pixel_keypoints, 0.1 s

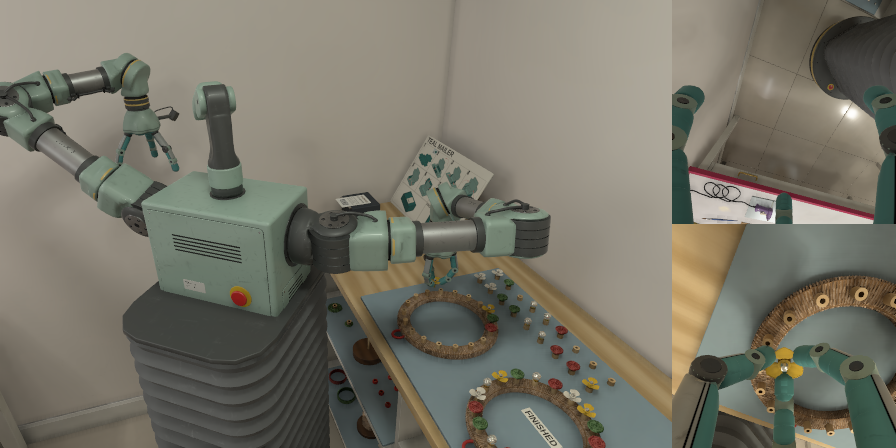R 269 150 1287, 1 88 47, 31 45 -84, 19, tips 0 -17 147, 15 9 146, -15 9 146. L -504 -164 1280, 1 88 47, 94 15 -30, 142, tips 0 82 147, 71 -41 147, -71 -41 147. Base. Camera 1657, -1 -88 -48

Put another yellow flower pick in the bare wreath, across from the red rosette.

R595522509590575504594582514t500505498i494497497m506497497 L305343500339413500290403500 B500500500
